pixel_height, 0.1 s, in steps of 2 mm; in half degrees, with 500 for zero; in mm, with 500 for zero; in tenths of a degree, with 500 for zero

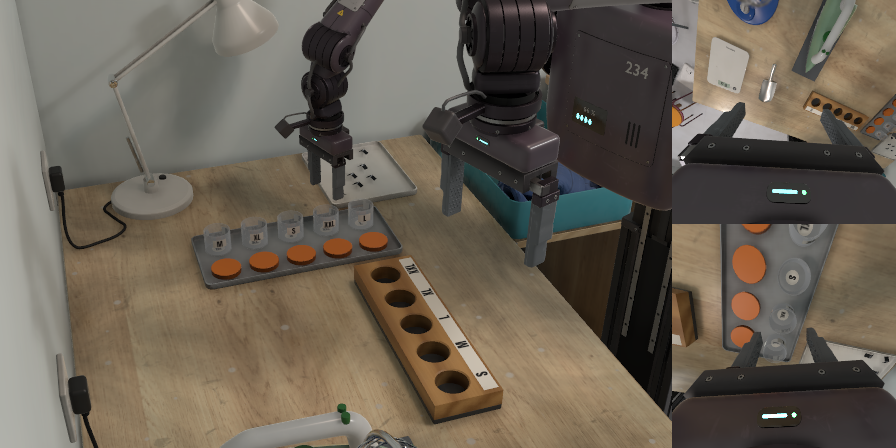R -29 871 1515, 0 100 0, -59 0 81, 64. L 154 505 788, 0 100 0, -59 0 81, 110. Base. Camera 1774, -1 53 84, 100 1 0

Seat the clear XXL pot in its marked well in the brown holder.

R325191445 L491226635
